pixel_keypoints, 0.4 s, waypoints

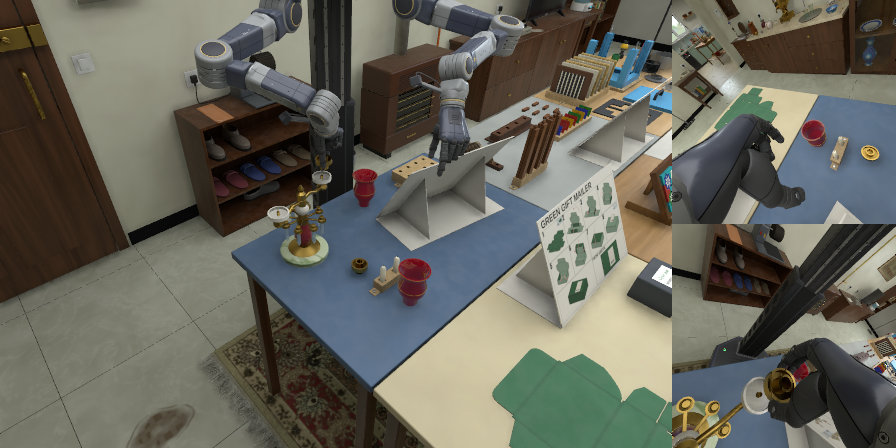R -36 -190 1266, 1 78 63, 5 -63 77, 42, tips 14 18 124, 23 76 126, 6 75 125, -10 43 56, -22 41 51. L 256 -158 1113, -17 78 60, -8 -62 78, 48, tips 15 -4 124, 15 -89 125, 6 -44 74, -10 -40 66, -21 -40 59. Base. Camera 917, 0 -78 -63

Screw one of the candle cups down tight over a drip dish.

R484353500484416504485404495t502516498i499492499m500493499r500500500l501499501 L614342500595396503603418497t500500500i500499500m500500499r500500499l500500500 B500500500
